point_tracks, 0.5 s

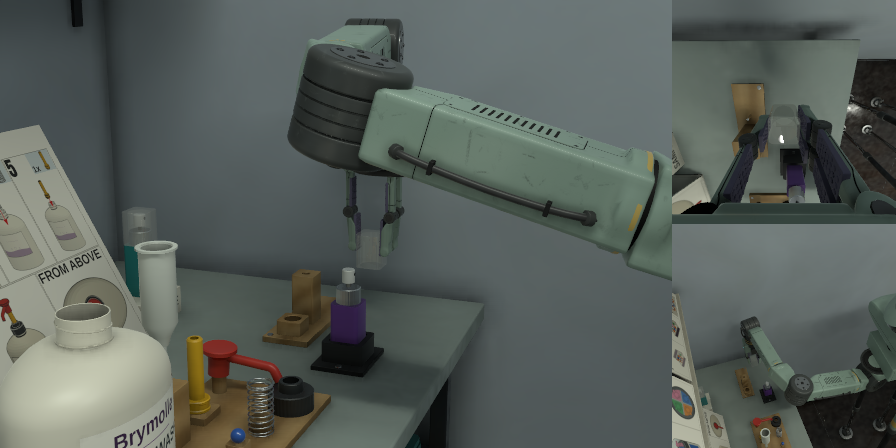R 47 17 1205, 0 97 26, 93 9 -34, 33. Base. Camera 425, 0 -97 -25
0: (371.7, 145.3, 1.174)
1: (351.7, 234.2, 1.214)
2: (390.3, 238.1, 1.196)
base: (0.000, 0.000, 0.000)

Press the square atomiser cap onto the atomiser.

0: (359.9, 111.8, 1.086)
1: (341.7, 209.2, 1.124)
2: (376.5, 212.5, 1.108)
